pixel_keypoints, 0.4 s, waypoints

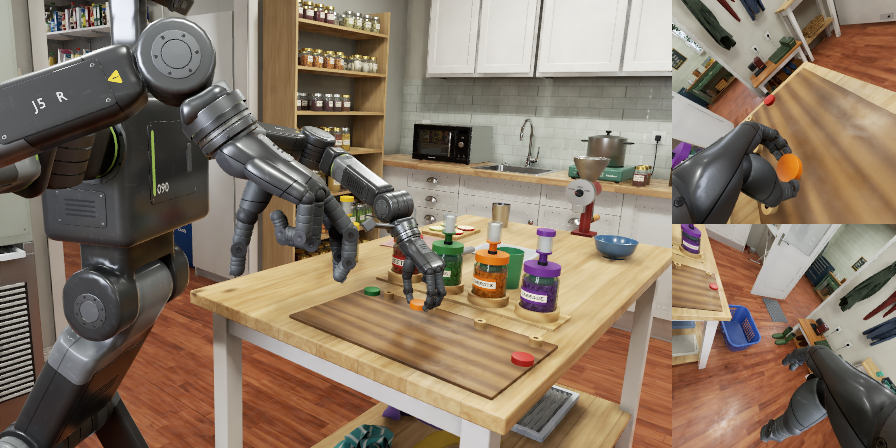R -49 42 567, -3 98 22, 100 3 1, 91, tips 15 -6 124, 24 100 125, 6 100 125, -10 41 66, -21 39 60. L 186 171 1214, -3 98 22, -68 -18 71, 35, tips 15 -20 125, 24 -70 125, 6 -70 125, -10 -41 57, -21 -40 52. Base. Camera 480, 3 -98 -21

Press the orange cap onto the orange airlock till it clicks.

R454386501397557500507562500t500500500i500500500m500501500r500500500l500500500 L614479530602554521617560536t501484497i499507499m500508498r500498499l500499499 B500500500
